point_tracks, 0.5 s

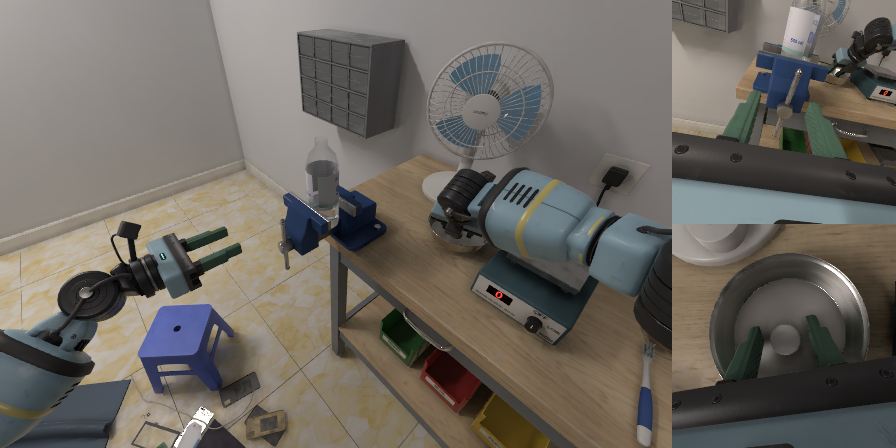R 299 11 705, 33 31 89, 83 36 -43, 48. L -206 33 545, 76 -37 53, 65 49 -58, 50. Camera 493, 0 -77 -64
0: (459.9, 210.6, 0.597)
1: (443.2, 222.6, 0.719)
2: (471.1, 232.8, 0.690)
10: (157.8, 269.4, 0.481)
11: (234.8, 250.4, 0.525)
12: (218.9, 231.1, 0.565)

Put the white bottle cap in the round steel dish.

0: (462.6, 202.7, 0.578)
1: (444.1, 216.1, 0.700)
2: (474.6, 227.0, 0.670)
10: (157.9, 269.4, 0.481)
11: (234.9, 250.5, 0.525)
12: (219.0, 231.1, 0.565)
